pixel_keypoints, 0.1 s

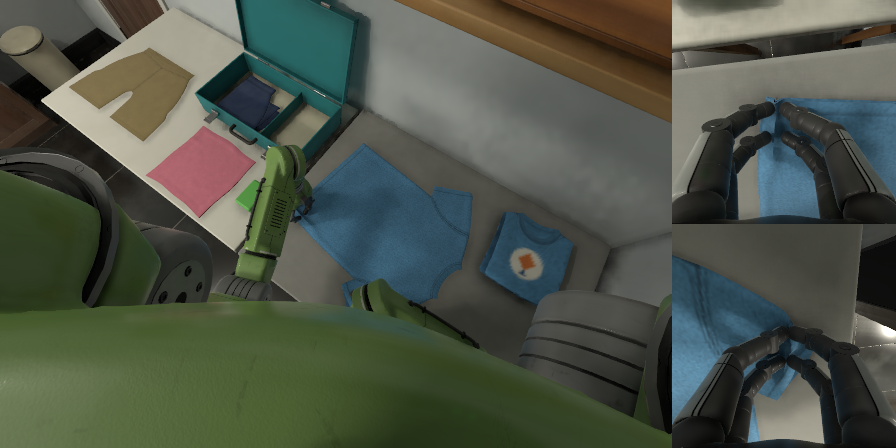R 73 235 737, 0 35 94, -69 68 -26, 0, tips 19 -1 147, 18 12 147, -18 10 148, -18 -6 148. L -112 -47 844, 0 35 94, 69 -68 25, 4, tips 18 2 148, 18 -17 147, -18 -21 146, -18 4 147. Base. Camera 1570, 0 -35 -94

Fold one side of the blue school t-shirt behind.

R531624506528624504523632505t500522485i500465479m500462476r500535476 L458452505465475503461480505t500485491i500522491m500522492r500479488 B500500500
